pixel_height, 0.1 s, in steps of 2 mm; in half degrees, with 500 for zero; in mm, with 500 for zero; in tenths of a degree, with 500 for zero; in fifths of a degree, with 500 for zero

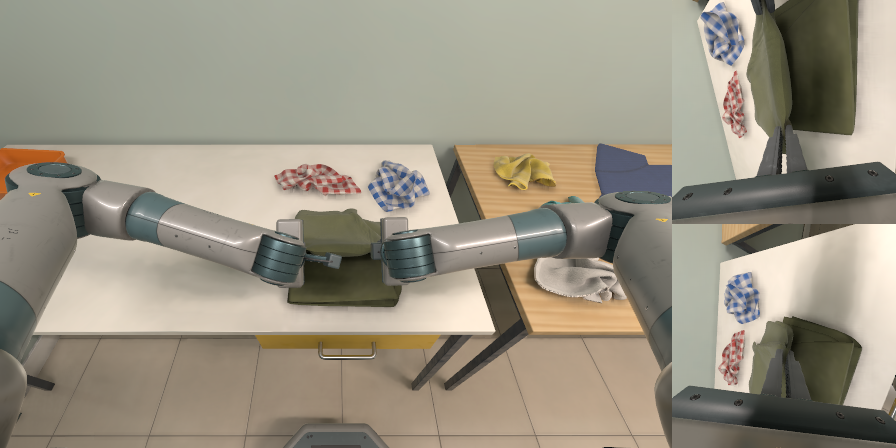R 114 599 427, 0 78 62, 2 62 -78, 7. L -88 600 422, 0 78 62, 2 62 -78, 7. Base. Head 0 50. Camera 1530, 0 77 64, 100 0 0

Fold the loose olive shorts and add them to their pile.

R382256457503501500497 L299258457503500500497 B500500500
